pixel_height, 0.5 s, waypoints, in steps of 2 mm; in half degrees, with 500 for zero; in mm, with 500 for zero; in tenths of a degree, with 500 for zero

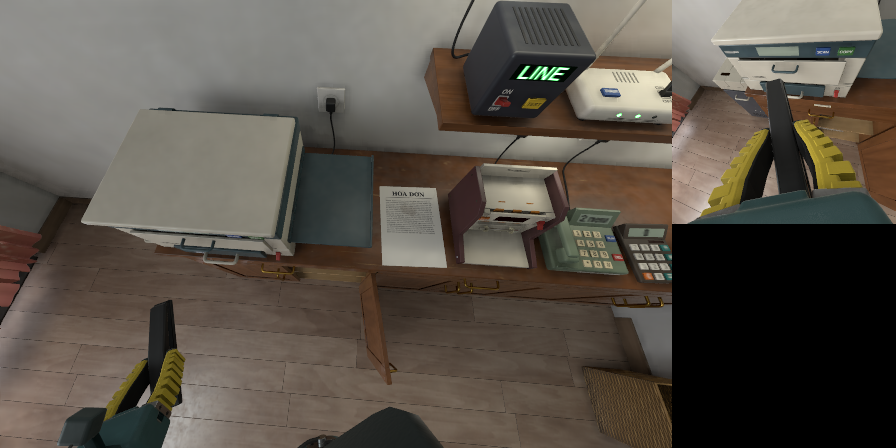R -297 441 -80, -25 69 68, 94 0 34, 24. Base. Camera 1490, 0 93 36, 100 0 0

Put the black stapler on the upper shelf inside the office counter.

R161361525500500500481 B505497490
